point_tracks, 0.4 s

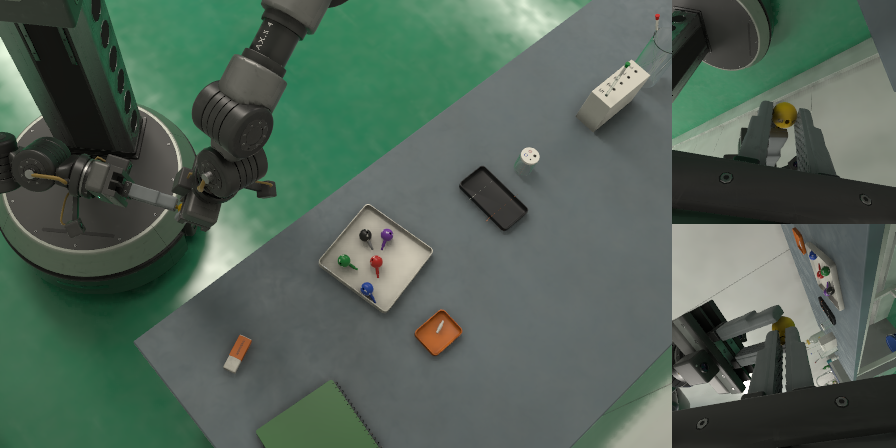R -267 -34 1207, 95 29 6, -10 13 99, 5. L -240 -26 1201, -48 27 84, -17 91 -39, 22. Camera 1246, 7 -41 -91
0: (95.5, 179.5, 1.200)
1: (167.4, 200.4, 1.195)
2: (169.3, 202.9, 1.220)
10: (209.9, 183.5, 1.101)
11: (181.3, 218.8, 1.193)
12: (187.8, 195.1, 1.210)

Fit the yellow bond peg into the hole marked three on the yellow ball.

0: (95.5, 179.5, 1.200)
1: (167.6, 200.7, 1.197)
2: (169.0, 202.7, 1.217)
10: (210.1, 183.7, 1.101)
11: (180.4, 222.6, 1.191)
12: (189.0, 191.6, 1.212)
